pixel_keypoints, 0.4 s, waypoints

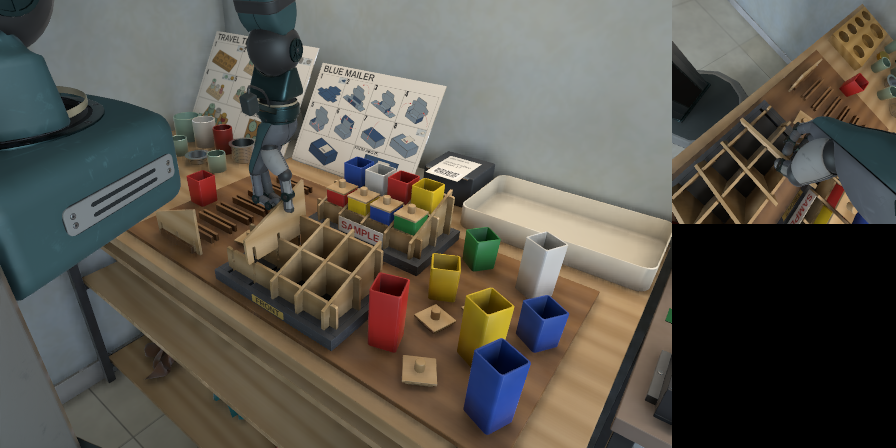R -71 -29 752, 47 88 9, -64 27 72, 0, tips 18 53 120, 23 64 101, 3 67 107. Base. Camera 498, 0 -86 -51

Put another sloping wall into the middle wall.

R421386511t500508496i500498500m500498500 B500500500
